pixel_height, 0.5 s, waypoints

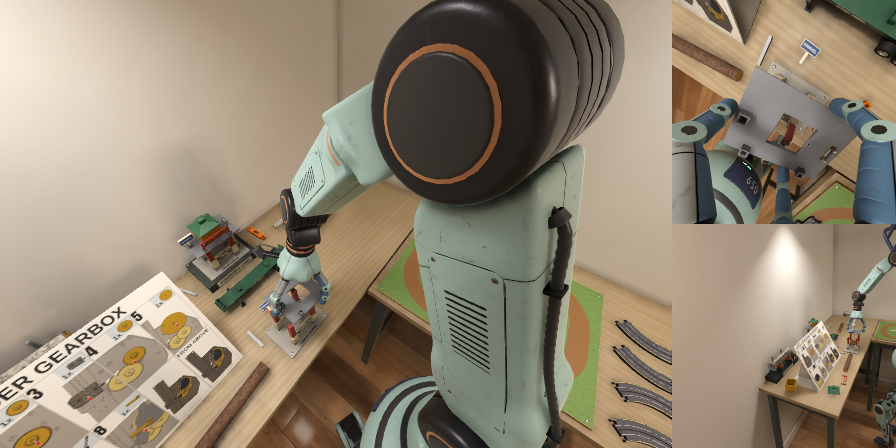R -95 570 286, -14 97 -19, 60 24 76, 113, tips 0 -66 148, 57 31 147, -55 30 147. Base. Camera 719, 0 74 67, 100 0 0

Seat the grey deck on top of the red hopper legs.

R289302141517499486485t500501500i491497501m509498501 B500500500
